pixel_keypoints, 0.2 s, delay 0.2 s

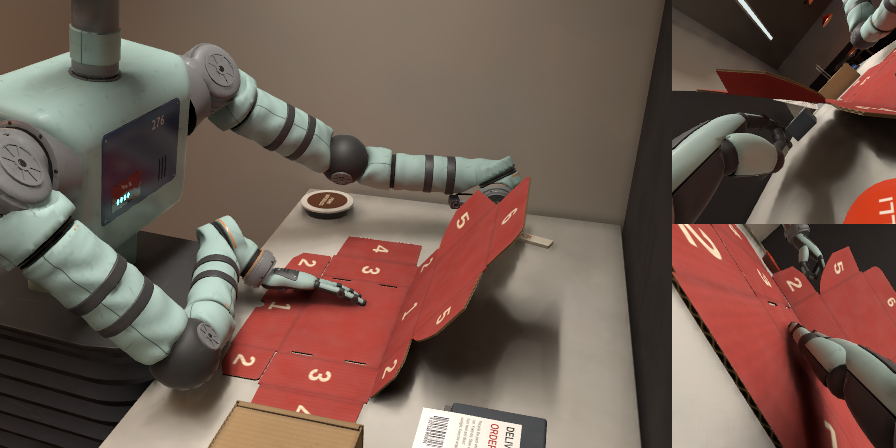R -36 162 1269, 30 91 28, 95 -26 -17, 26, tips 47 86 63, 23 121 81, 4 129 86. L 252 60 1285, -12 97 -23, 14 25 96, 0, tips 28 -65 79, 24 -92 101, 4 -34 54. Base. Camera 1467, 0 -90 -44

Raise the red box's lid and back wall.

R457554504467655502485650505t494501502i502484513m502488511 L647448498640551496640547497t500500501i500500500m500500500 B500500500
